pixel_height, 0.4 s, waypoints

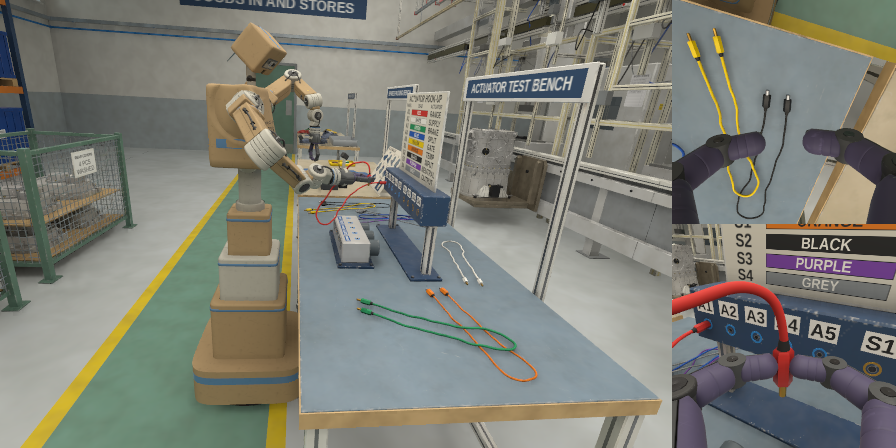R 143 267 1373, 86 8 50, 51 -1 -86, 7, tips 0 -12 130, 0 11 131. L -102 311 1976, 0 100 0, -39 0 92, 25, tips 0 21 130, 0 -21 130. Base. Camera 550, 2 32 95, 100 -5 0

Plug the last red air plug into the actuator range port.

R370177282500500500493t500505496i500491495 L313160240500500500499t500500500i500500500
